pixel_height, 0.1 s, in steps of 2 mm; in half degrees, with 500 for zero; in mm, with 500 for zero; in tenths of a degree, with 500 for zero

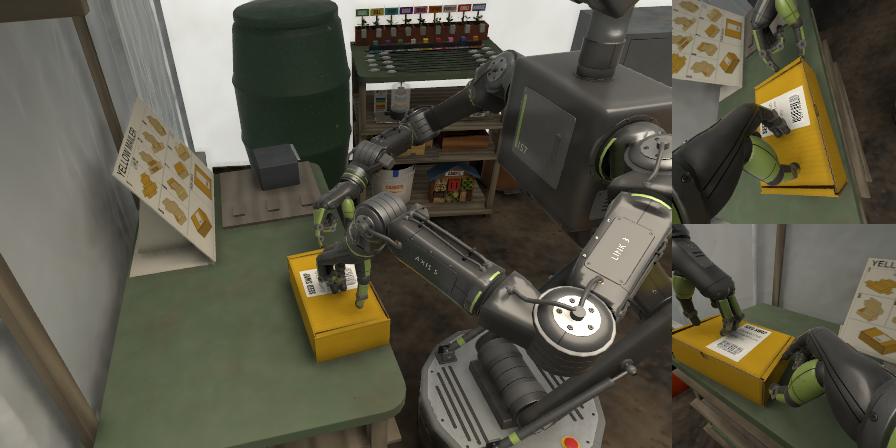R -25 653 824, -1 79 -61, -87 -31 -39, 26, tips 15 19 124, 14 77 126, 6 44 74, -10 40 66, -22 39 59. L 1 636 647, -2 98 -21, 58 -16 -80, 48, tips 15 -15 124, 24 -75 125, 6 -79 125, -10 -40 67, -22 -39 59. Base. Camera 1504, -2 59 81, 100 3 0

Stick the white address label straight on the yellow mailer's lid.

R333232433501499499495t500500500i502491499m500500500l500500500 L347294432499499500511t500500500i499478500m500500500r500500499l500500500 B500500500
